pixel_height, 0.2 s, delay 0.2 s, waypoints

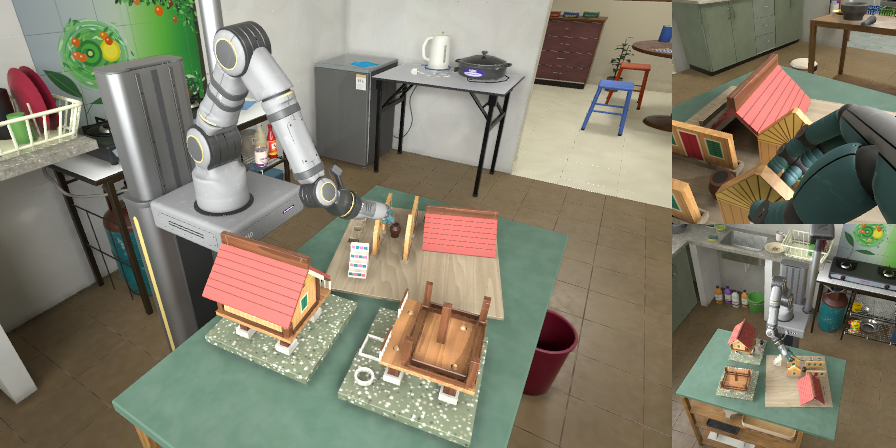R 101 530 898, 19 71 68, 96 0 -27, 23, tips 13 21 104, 18 56 105, 3 57 105. Base. Camera 641, 0 52 85, 100 1 0

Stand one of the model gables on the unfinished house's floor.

R377218101499500500492t501508498i500494498m500498499 B500500500
